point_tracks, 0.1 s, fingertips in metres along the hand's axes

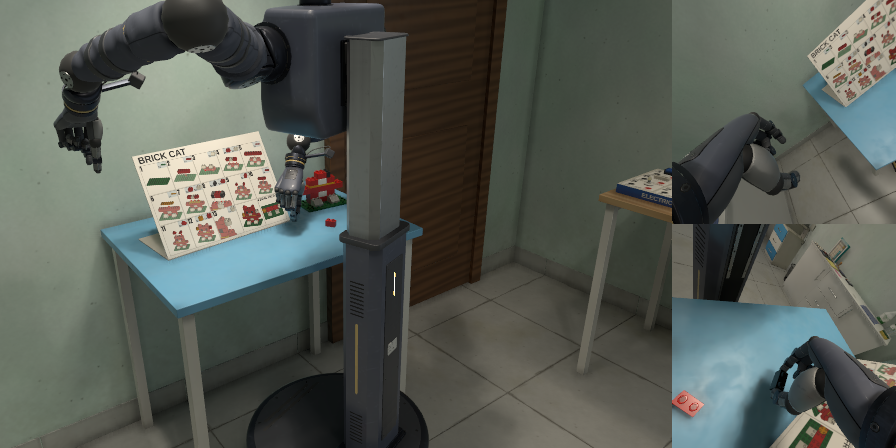R -122 -31 1775, 1 92 39, -23 38 -89, 16, tips 15 25 124, 16 66 125, 6 44 71, -10 40 63, -21 39 57. L -496 -126 1207, 1 92 39, 58 31 -75, 31, tips 15 -15 124, 15 -78 125, 6 -43 74, -10 -40 66, -21 -40 59. Base. Camera 722, -1 -92 -39
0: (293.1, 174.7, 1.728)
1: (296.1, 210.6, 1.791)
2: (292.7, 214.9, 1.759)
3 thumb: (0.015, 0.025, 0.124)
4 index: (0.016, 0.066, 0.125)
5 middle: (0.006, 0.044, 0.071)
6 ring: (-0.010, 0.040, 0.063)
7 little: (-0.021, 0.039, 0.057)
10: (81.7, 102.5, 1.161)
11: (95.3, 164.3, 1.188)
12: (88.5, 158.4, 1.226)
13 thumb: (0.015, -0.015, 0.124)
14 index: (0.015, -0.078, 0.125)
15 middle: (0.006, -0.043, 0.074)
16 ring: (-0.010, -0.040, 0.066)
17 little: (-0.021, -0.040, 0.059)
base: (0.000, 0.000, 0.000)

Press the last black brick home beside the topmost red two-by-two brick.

0: (295.8, 159.7, 1.749)
1: (297.6, 196.5, 1.806)
2: (296.6, 199.0, 1.787)
3 thumb: (0.016, 0.037, 0.121)
4 index: (0.017, 0.056, 0.123)
5 middle: (0.006, 0.044, 0.069)
6 ring: (-0.010, 0.040, 0.061)
7 little: (-0.020, 0.040, 0.054)
10: (81.8, 102.4, 1.161)
11: (95.3, 164.2, 1.189)
12: (88.6, 158.3, 1.227)
